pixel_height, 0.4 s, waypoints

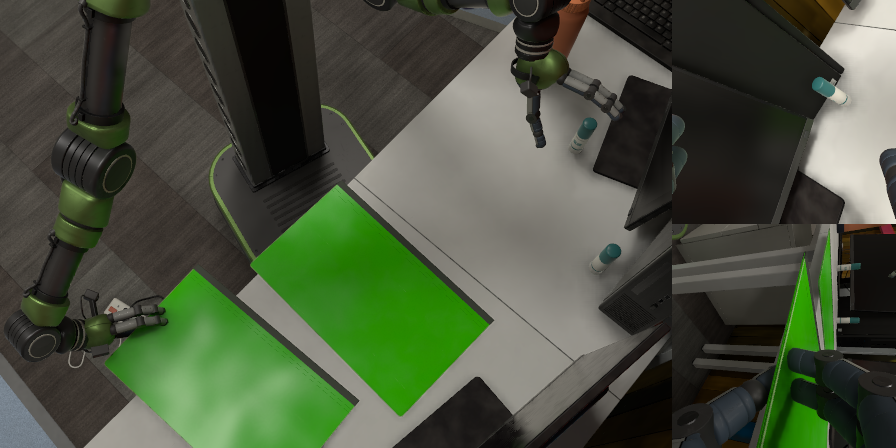R -388 1375 328, 91 30 29, 29 -95 10, 0, tips 0 -5 143, 12 9 146, -12 10 146. L 373 1100 591, 58 51 -64, -64 77 3, 126, tips 0 75 145, 12 -74 147, -12 -74 147. Camera 1378, -3 93 35, 100 3 0

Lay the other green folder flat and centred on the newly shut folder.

R150312049496500474500t500525483i500478489m500479489 L575124278500500500500
